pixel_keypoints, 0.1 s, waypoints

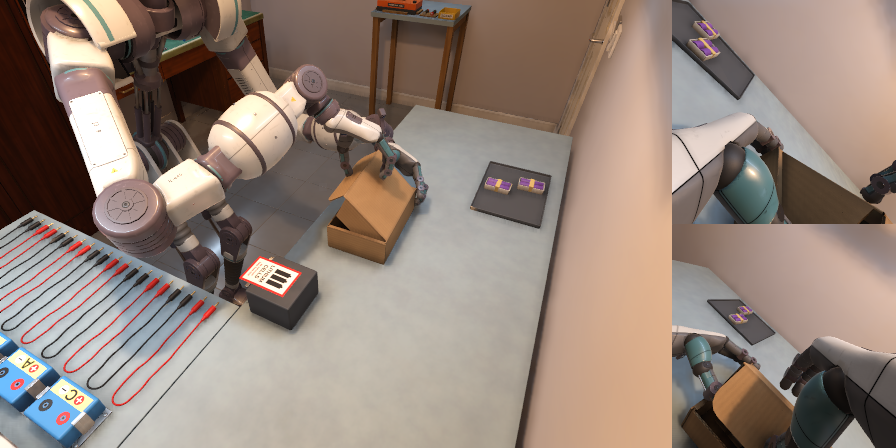R 76 -138 1022, 13 78 61, 97 2 -24, 67, tips 21 14 153, 30 101 155, 6 102 155. L 165 -104 1126, -34 73 -60, -93 -36 9, 119, tips 20 14 151, 30 -130 153, 6 -131 155. Base. Camera 1582, -1 -75 -66

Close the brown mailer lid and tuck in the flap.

R533368509521432508552432511t502500500i500500500m500500500 L568402499535429500581456500t509499501i499502500 B500500500
